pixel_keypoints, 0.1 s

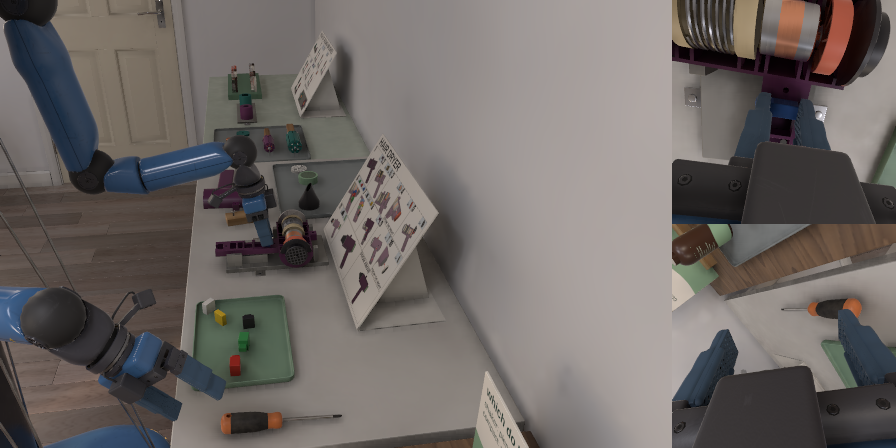R -203 248 857, 68 58 44, -72 45 52, 94. L -166 31 1435, 20 84 50, 13 48 -87, 25. Base. Camera 802, 1 -87 -49

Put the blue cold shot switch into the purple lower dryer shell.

R287697500 L416453501430528496430509505 B500500500
